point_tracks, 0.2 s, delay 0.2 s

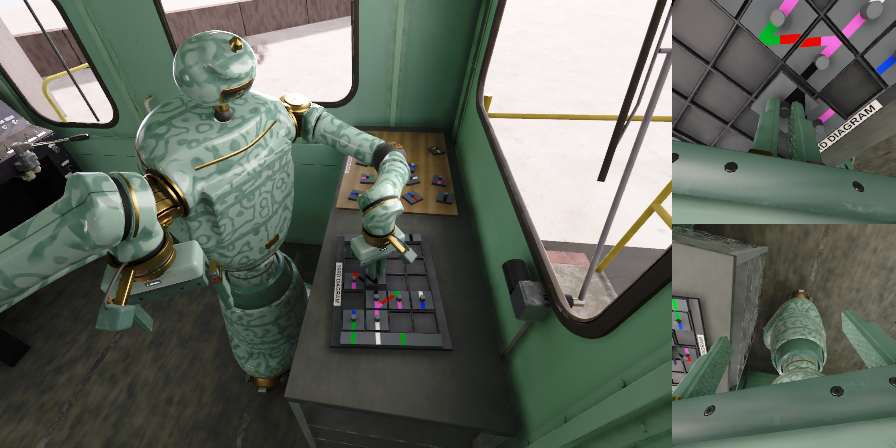R -226 133 473, 5 71 70, -96 23 -17, 110. L 96 115 749, 5 72 69, -91 32 -27, 11. Base. Camera 662, -5 -72 -69
0: (149.7, 260.9, 0.390)
1: (229.9, 298.6, 0.484)
2: (141.4, 322.7, 0.463)
10: (377.0, 236.2, 0.666)
11: (369.2, 273.1, 0.744)
12: (380.3, 268.4, 0.753)
base: (0.000, 0.000, 0.000)

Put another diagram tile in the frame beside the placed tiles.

0: (149.8, 260.8, 0.390)
1: (230.0, 298.5, 0.484)
2: (141.5, 322.6, 0.463)
10: (377.6, 236.7, 0.667)
11: (371.7, 272.7, 0.747)
12: (378.9, 269.6, 0.753)
